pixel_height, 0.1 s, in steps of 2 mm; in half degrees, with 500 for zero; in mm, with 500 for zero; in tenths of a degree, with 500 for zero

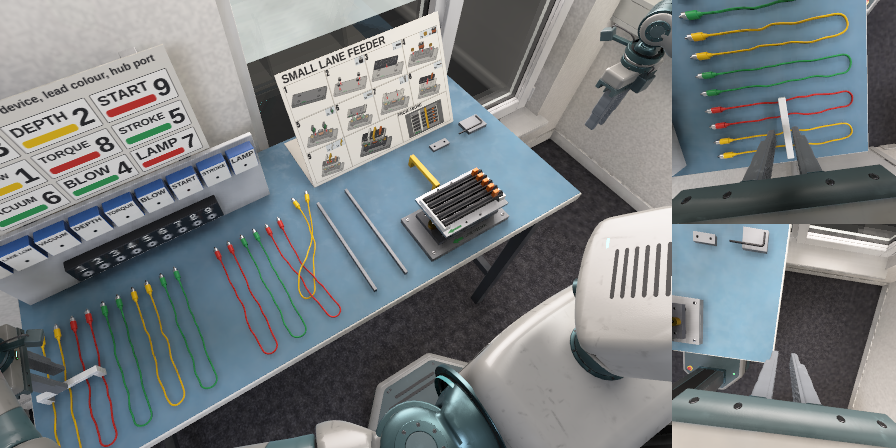R 625 737 743, 0 100 0, 87 0 49, 22. L -617 846 158, 0 100 0, 49 0 -87, 30. Base. Camera 1775, -4 85 52, 100 4 0

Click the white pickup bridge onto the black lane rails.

R595120519 L057377464 B500500500
